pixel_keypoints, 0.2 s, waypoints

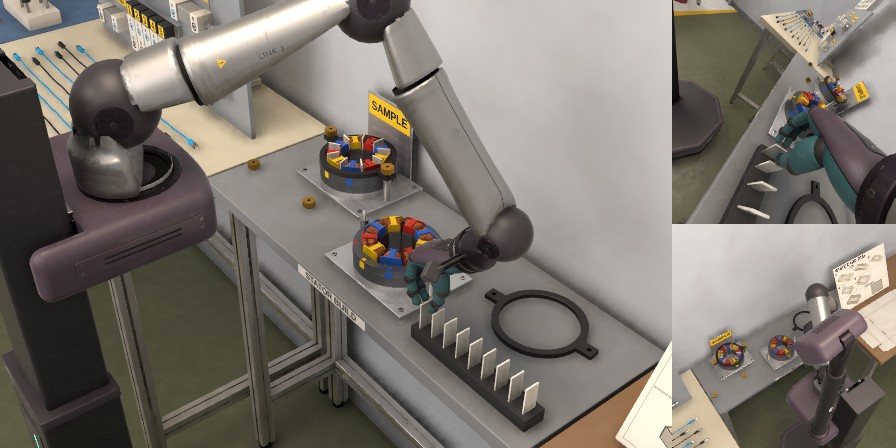R 142 120 1337, -2 78 63, -60 -51 62, 12, tips 15 33 125, 24 61 125, 6 61 125, -10 40 66, -22 39 60. Base. Camera 1806, -2 -81 -58

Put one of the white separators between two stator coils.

R596525500594618503586607497t500506500i500495500m500495500r500500500l500500500 B501500500
